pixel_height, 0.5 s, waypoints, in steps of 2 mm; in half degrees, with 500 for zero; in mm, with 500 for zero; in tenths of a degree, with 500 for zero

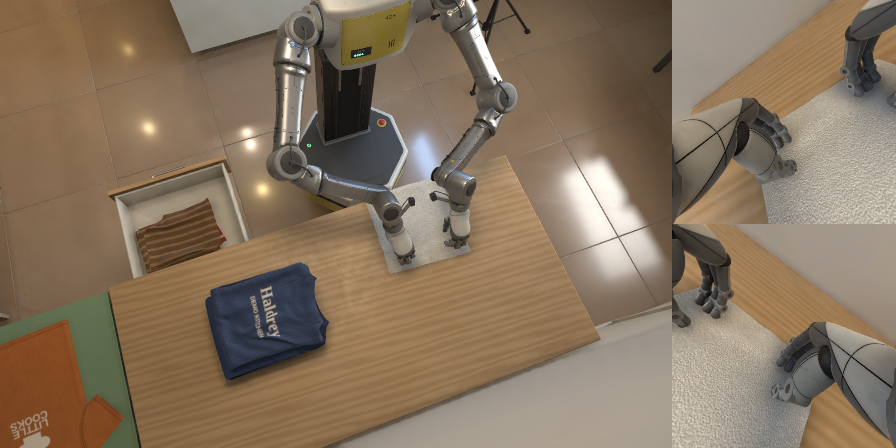R 238 1638 481, 7 99 9, 42 5 -91, 27, tips 15 29 134, 25 73 135, 7 72 135, -11 74 131. L 393 1639 530, -10 99 3, -25 -6 97, 27, tips 15 -29 134, 25 -72 135, 7 -72 135, -12 -73 131. Base. Camera 2459, 0 94 33, 100 0 0

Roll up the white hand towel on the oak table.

R406257410500500500501t500500500i500500501m501502500 L450243409500500500502t500500500i500499500m500497502r500500500 B500500500
